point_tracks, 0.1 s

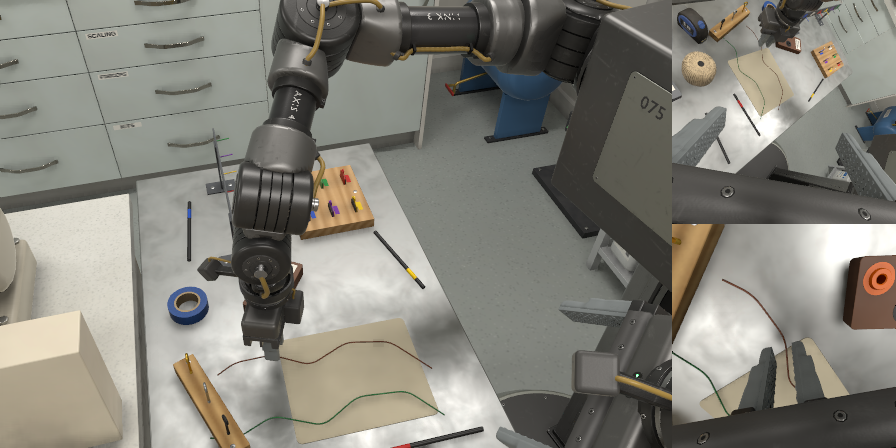R -90 176 898, 0 72 70, 14 -69 71, 18. L 175 125 512, -37 5 93, 52 -82 25, 110. Camera 1665, 0 -72 -70
0: (266.7, 291.1, 0.814)
1: (270.3, 355.1, 0.884)
2: (275.7, 333.6, 0.911)
10: (673.7, 406.4, 0.401)
11: (579.0, 306.6, 0.528)
12: (511.2, 445.2, 0.496)

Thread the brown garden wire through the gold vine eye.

0: (267.3, 295.5, 0.820)
1: (270.6, 358.8, 0.890)
2: (276.0, 337.4, 0.917)
10: (674.7, 405.6, 0.400)
11: (579.6, 306.0, 0.528)
12: (511.8, 444.6, 0.495)
